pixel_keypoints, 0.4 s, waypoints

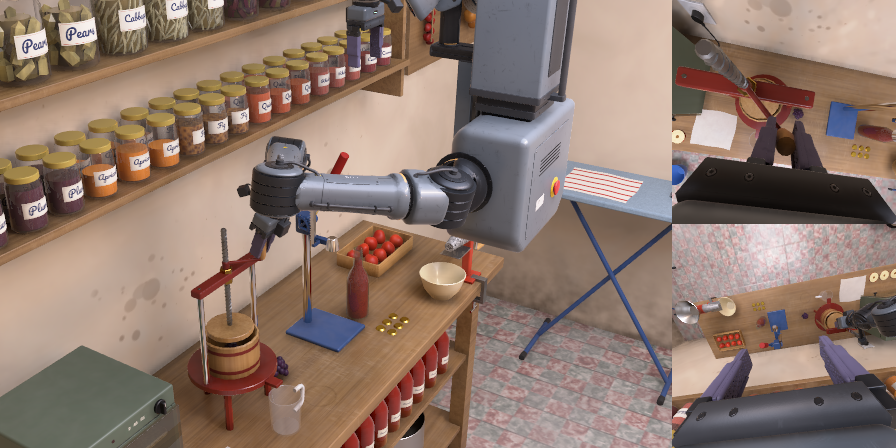R 69 -396 1937, 0 90 44, -52 38 -77, 94. L -185 60 1987, -33 73 60, 53 -38 76, 24. Base. Camera 2267, 0 -90 -44

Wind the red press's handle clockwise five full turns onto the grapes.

R529173500 L422503461414555461404564463 B500500500
